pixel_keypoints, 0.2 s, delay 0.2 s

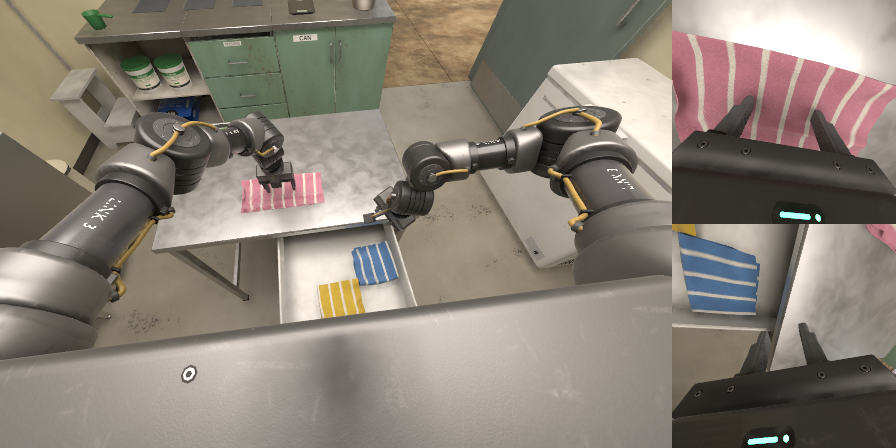R 146 -25 724, -10 15 98, -58 -81 7, 41. L -197 -130 848, -3 35 94, 99 -12 7, 80. Base. Head -7 60. Camera 1535, 0 -50 -87

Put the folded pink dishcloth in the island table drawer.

R560474501 L437418504458444503431448503 B500500500
